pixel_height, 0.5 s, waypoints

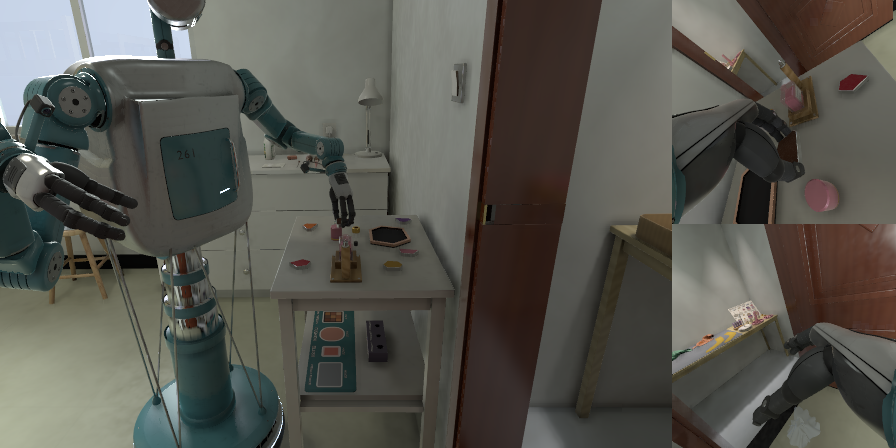R -274 156 487, 81 53 26, 35 -6 -94, 96, tips 15 -12 123, 21 106 124, 4 106 125. L 8 402 1133, 0 100 0, -43 0 90, 44, tips 15 -15 124, 24 -74 125, 6 -74 125. Base. Camera 485, -1 34 94, 100 2 0

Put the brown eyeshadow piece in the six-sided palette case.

R122211330 L356212089500544500485t501486498i499507499m500507498 B500500500
